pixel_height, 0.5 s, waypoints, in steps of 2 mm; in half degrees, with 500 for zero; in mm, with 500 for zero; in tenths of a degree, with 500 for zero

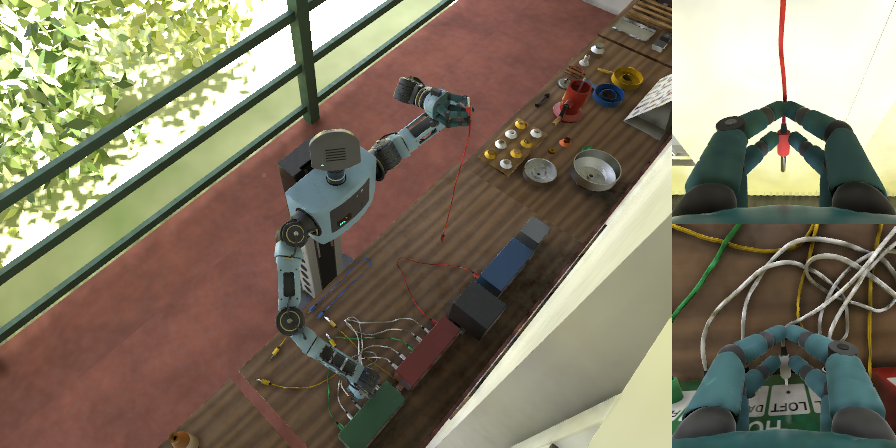R 4 1746 400, -11 99 12, 75 0 66, 0, tips 19 -4 130, 19 9 131, -19 12 131, -19 -11 131. L 327 1003 978, 71 -16 -69, 70 0 72, 0, tips 19 5 130, 19 -5 131, -19 -12 131, -19 12 131. Base. Camera 2594, -4 85 53, 100 5 0

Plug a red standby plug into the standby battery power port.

R355386422499498499500t500502499i500496498m500496498r500505498 L465116795500500500500t500482490i500529480m500531481r500468481 B500500500
